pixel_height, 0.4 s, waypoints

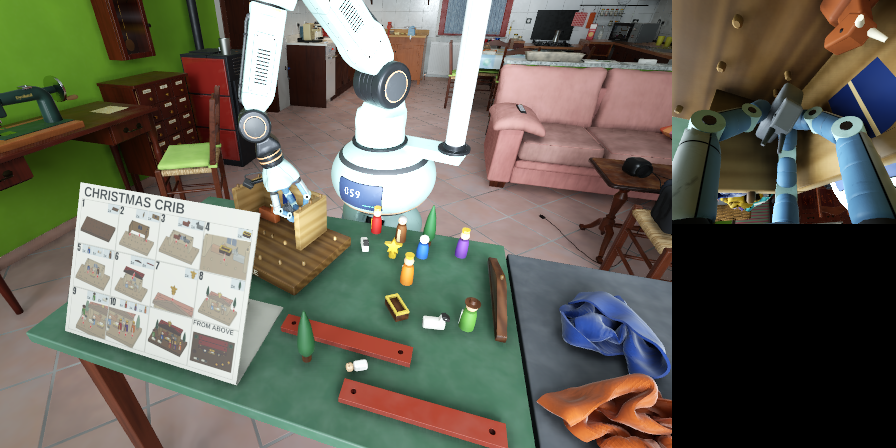R -102 466 791, 33 94 3, 55 -22 81, 14, tips 0 -22 147, 7 9 144, -7 9 143. Base. Camera 559, 0 54 84, 100 0 0

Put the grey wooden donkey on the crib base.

R297217073500501500486t500513495i495492496m505492496 B500500500
